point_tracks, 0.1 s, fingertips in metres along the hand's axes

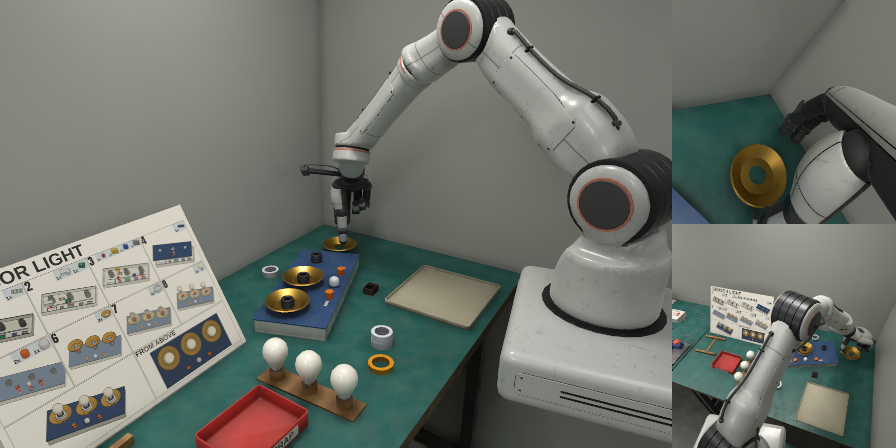R 18 9 1388, 1 92 40, 0 -40 92, 109, tips 21 1 176, 34 131 178, 9 131 178, -14 57 94, -30 55 85. Base. Camera 594, -1 -93 -37
0: (341.5, 185.3, 1.341)
1: (341.9, 236.2, 1.329)
2: (341.3, 217.4, 1.447)
3 thumb: (0.021, 0.001, 0.176)
4 index: (0.034, 0.131, 0.178)
5 middle: (0.009, 0.131, 0.178)
6 ring: (-0.014, 0.057, 0.094)
7 little: (-0.030, 0.055, 0.085)
base: (0.000, 0.000, 0.000)

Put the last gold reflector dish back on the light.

0: (339.0, 190.1, 1.347)
1: (339.3, 240.8, 1.335)
2: (339.0, 221.7, 1.453)
3 thumb: (0.022, 0.001, 0.176)
7 little: (-0.030, 0.055, 0.084)
